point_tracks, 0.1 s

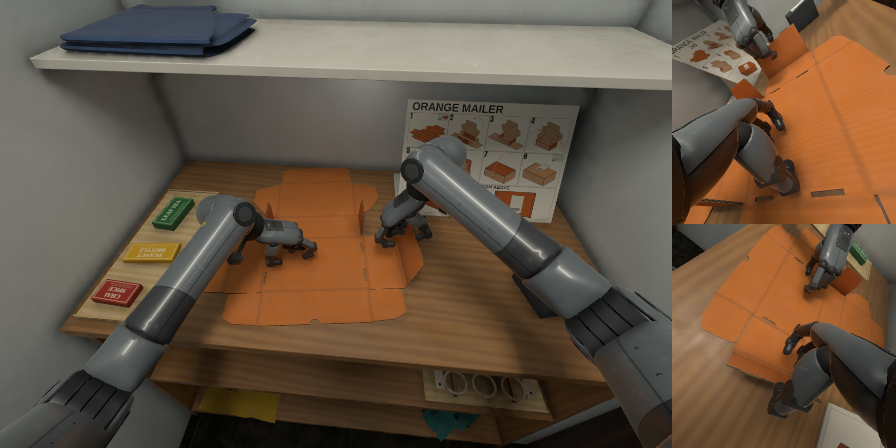R 162 41 703, 35 69 63, -93 16 34, 28, tips 18 16 107, 27 78 109, 6 44 75, -13 40 67. L -106 87 743, 9 67 74, -94 31 -16, 30, tips 17 -15 108, 27 -78 109, 6 -44 75, -13 -40 67. Base. Head 0 46. Camera 598, 0 -70 -71
0: (393.0, 202.7, 0.627)
1: (415.5, 239.1, 0.695)
2: (394.6, 242.0, 0.712)
3: (0.018, 0.016, 0.107)
4: (0.027, 0.078, 0.109)
5: (0.006, 0.044, 0.075)
6: (-0.013, 0.040, 0.067)
10: (280.8, 226.4, 0.654)
11: (282.0, 261.9, 0.739)
12: (301.5, 255.2, 0.747)
13: (0.017, -0.015, 0.108)
14: (0.027, -0.078, 0.109)
15: (0.006, -0.044, 0.075)
16: (-0.013, -0.040, 0.067)
base: (0.000, 0.000, 0.000)
head: (-0.001, 0.799)

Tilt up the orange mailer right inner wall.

0: (380.8, 204.4, 0.633)
1: (408.8, 239.1, 0.695)
2: (388.3, 243.3, 0.714)
3: (0.018, 0.015, 0.107)
4: (0.027, 0.077, 0.109)
5: (0.006, 0.044, 0.074)
10: (280.6, 229.7, 0.662)
11: (282.2, 264.8, 0.746)
12: (302.0, 257.8, 0.754)
13: (0.018, -0.014, 0.109)
14: (0.027, -0.077, 0.109)
base: (0.000, 0.000, -0.001)
